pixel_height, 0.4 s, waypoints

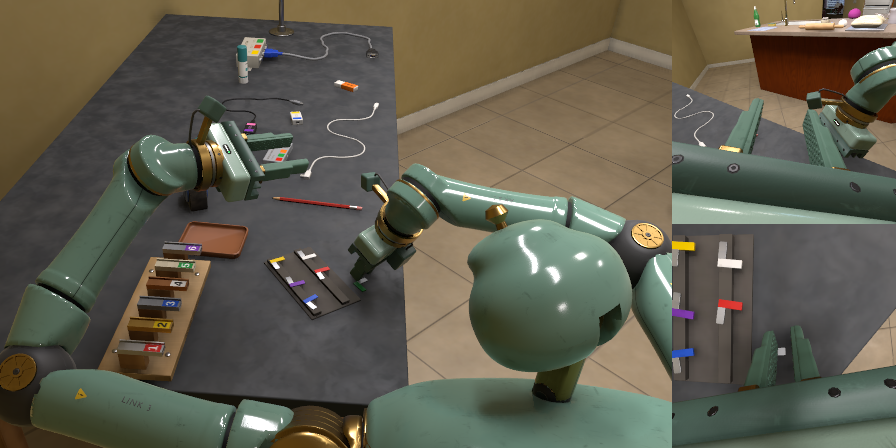R 71 669 834, -31 89 32, 70 -1 72, 16. L -47 462 840, 84 13 53, 47 31 -83, 44. Camera 685, 2 57 82, 100 -4 0

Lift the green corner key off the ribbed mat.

R361271013498490499499 L291152222
